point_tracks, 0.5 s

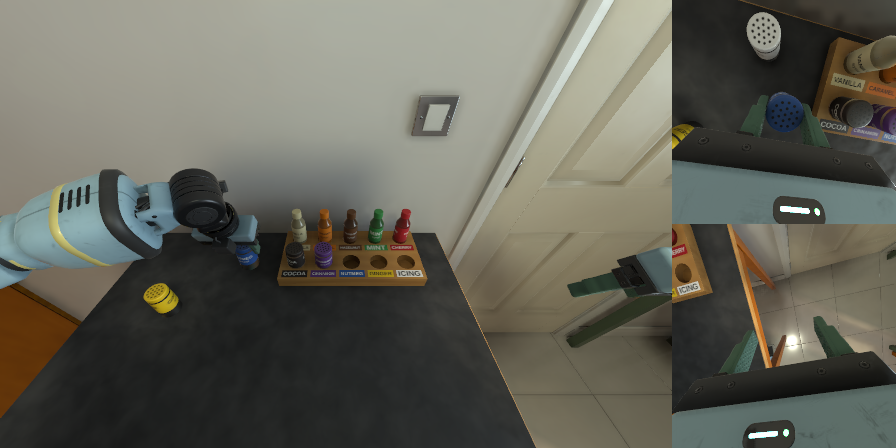R 427 103 353, -1 47 88, 100 1 1, 79. L -217 58 535, -1 47 88, 100 1 0, 43. Base. Head 0 42. Camera 1352, 0 -74 -67
0: (724.2, 265.4, 0.247)
1: (575.3, 288.4, 0.352)
2: (637.6, 288.6, 0.353)
10: (221.9, 223.9, 0.429)
11: (257.2, 247.5, 0.535)
12: (230.7, 247.3, 0.535)
base: (0.000, 0.000, 0.000)
head: (0.002, 0.733)

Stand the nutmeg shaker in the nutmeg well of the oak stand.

0: (723.9, 265.4, 0.247)
1: (575.2, 288.4, 0.352)
2: (637.6, 288.7, 0.353)
10: (239.0, 233.5, 0.388)
11: (272.7, 257.0, 0.494)
12: (245.7, 256.8, 0.494)
